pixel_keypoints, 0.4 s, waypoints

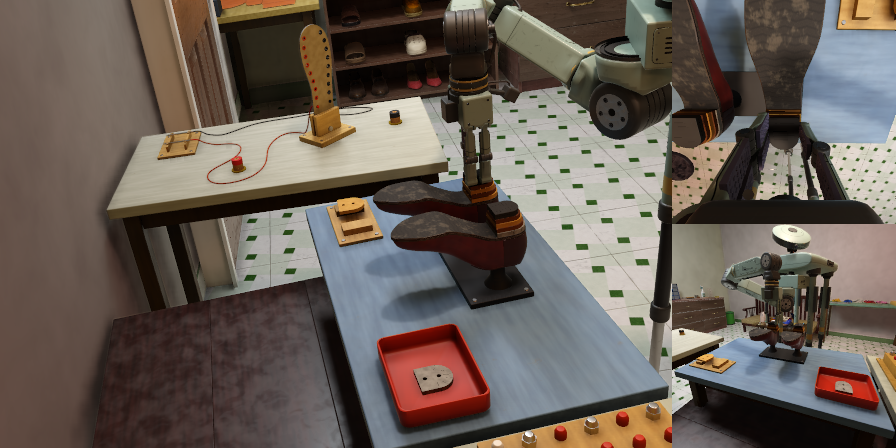R 243 -99 1326, 14 87 48, -17 -46 87, 37. Base. Camera 757, -13 -87 -48

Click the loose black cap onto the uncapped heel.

R632326503638423515634416491 B500500500
